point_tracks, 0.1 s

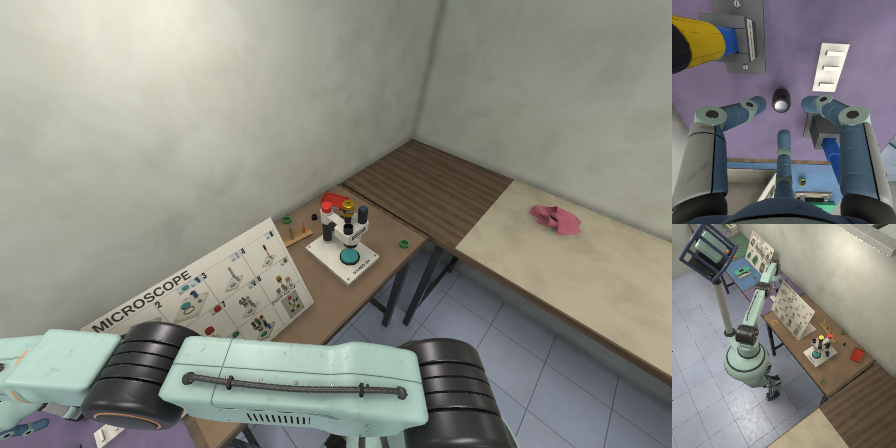R -576 386 541, -1 70 71, 31 68 -67, 47, tips 0 -32 147, 27 15 147, -27 16 147. Base. Camera 1543, 0 -70 -72
0: (8.2, 394.8, 0.455)
1: (65.8, 390.0, 0.563)
2: (52.9, 427.1, 0.518)
3: (0.000, -0.032, 0.147)
4: (0.027, 0.015, 0.147)
5: (-0.027, 0.016, 0.147)
base: (0.000, 0.000, 0.000)

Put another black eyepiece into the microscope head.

0: (10.4, 395.6, 0.459)
1: (67.1, 390.7, 0.567)
2: (54.4, 427.6, 0.522)
4: (0.027, 0.016, 0.147)
